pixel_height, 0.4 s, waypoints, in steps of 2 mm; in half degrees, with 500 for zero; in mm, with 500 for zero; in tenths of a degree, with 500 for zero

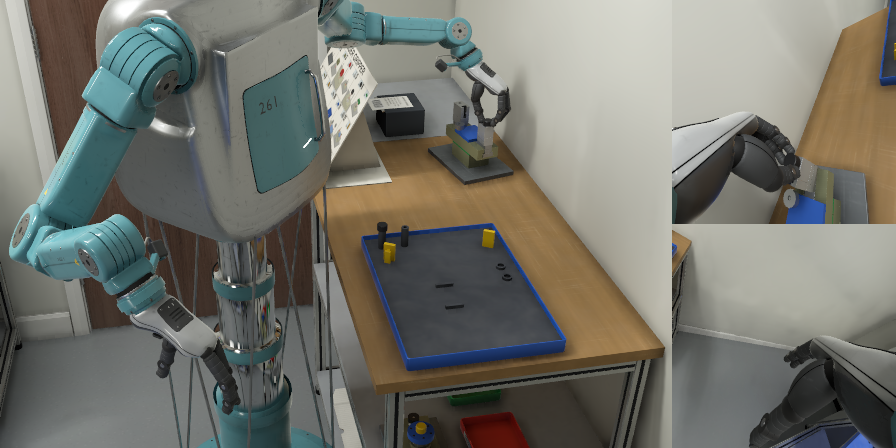R -196 795 892, 0 100 0, 86 0 -51, 96, tips 15 -12 123, 21 106 124, 4 106 125. L 360 882 1934, -1 100 0, -91 -1 41, 14, tips 16 -33 124, 24 -63 125, 6 -60 125. Base. Camera 1888, 0 52 85, 100 1 0

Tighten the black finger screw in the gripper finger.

L487118504499560500486t499482494i498512496m500508497 B500500500
